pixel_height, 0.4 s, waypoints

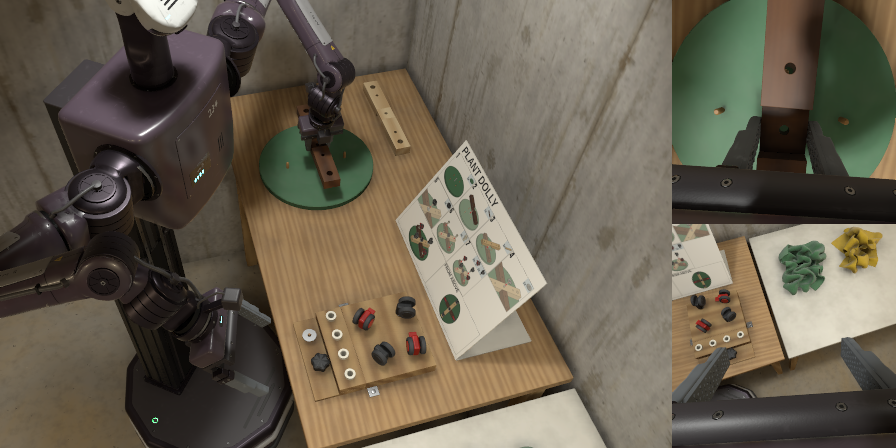R -86 948 486, 65 76 0, 4 -3 -100, 110. L -7 1299 1292, -7 97 24, 96 0 27, 44. Base. Camera 1393, 3 79 62, 100 -3 0

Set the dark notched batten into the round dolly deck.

R260353445 L317143091500501500490 B500500500
